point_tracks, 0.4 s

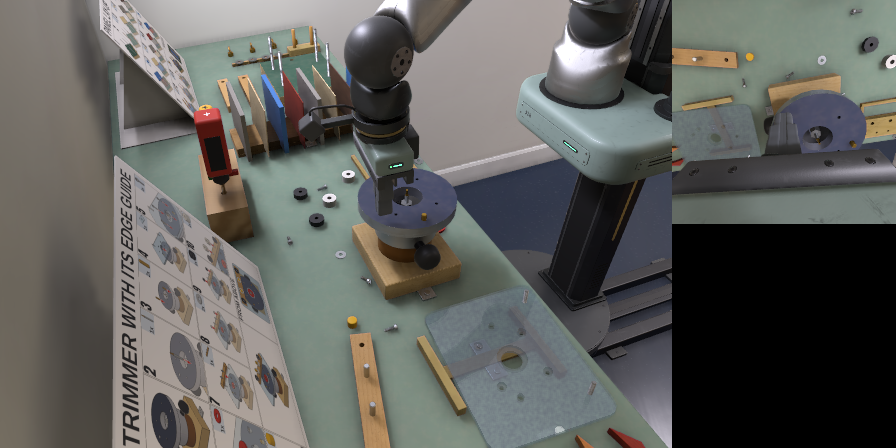R 67 -27 746, 9 73 67, -24 -64 73, 0. Base. Camera 641, -5 -75 -66
0: (380.3, 130.6, 0.665)
1: (385.0, 208.2, 0.738)
2: (380.6, 199.4, 0.753)
base: (0.000, 0.000, 0.000)

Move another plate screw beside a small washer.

0: (323.2, 177.9, 0.701)
1: (340.4, 244.6, 0.777)
2: (335.1, 236.1, 0.791)
